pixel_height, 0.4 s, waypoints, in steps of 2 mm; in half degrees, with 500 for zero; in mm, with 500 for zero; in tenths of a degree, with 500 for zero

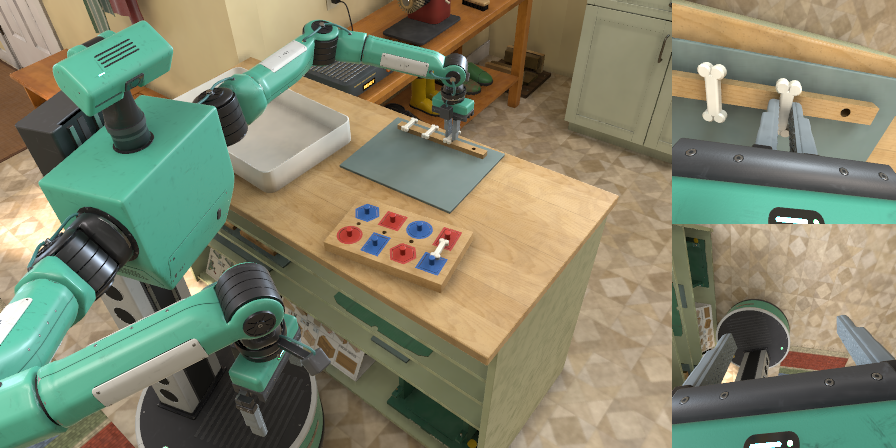R -161 749 457, 0 100 0, -39 0 -92, 110. L 240 1013 1440, 0 100 0, 77 0 -64, 12. Base. Camera 1882, -7 68 73, 99 10 0

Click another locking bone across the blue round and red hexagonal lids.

R277391567500500500500 L446130460500500500488 B500500500
